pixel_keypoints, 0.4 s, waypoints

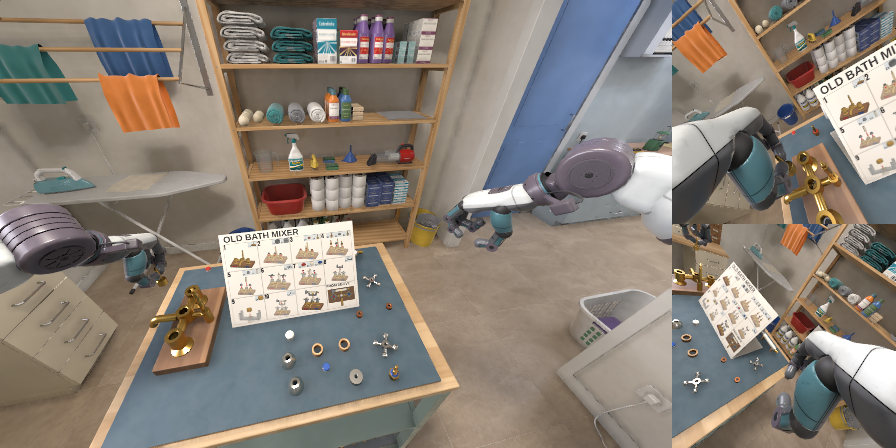R 328 42 556, 0 81 59, -65 -45 62, 14, tips 24 34 133, 26 83 135, 9 55 93. L -454 134 570, 1 81 58, 27 56 -78, 0, tips 24 -46 133, 28 -69 135, 9 -56 78. Base. Camera 706, 0 -81 -59

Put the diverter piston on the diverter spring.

R649461502638530497621518505t500500499i500500500m500500500 L314564598335612588336604585t501495498i501505498m500500500 B500500500
